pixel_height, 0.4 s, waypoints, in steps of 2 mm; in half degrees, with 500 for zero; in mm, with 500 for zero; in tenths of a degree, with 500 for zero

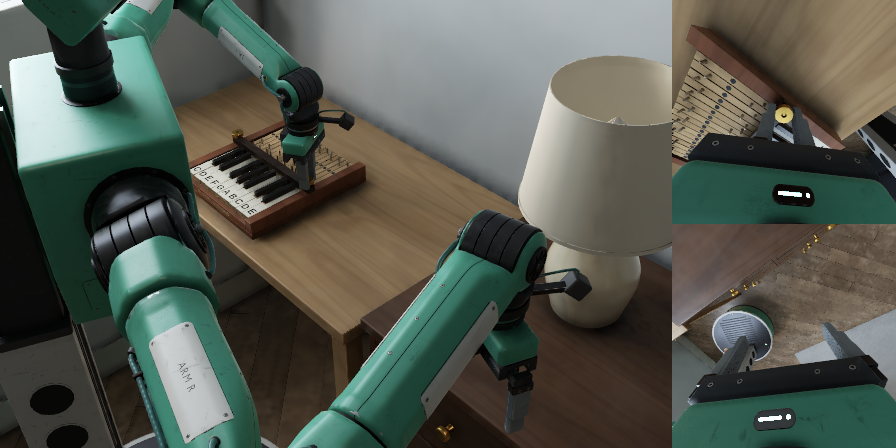R 142 766 666, 0 100 0, 33 0 -94, 110. L -112 969 1412, 0 100 0, -35 0 -94, 24. Base. Camera 1824, -3 61 79, 100 5 0

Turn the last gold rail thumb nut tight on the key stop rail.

R488384529 L306178428500481500515 B500500500
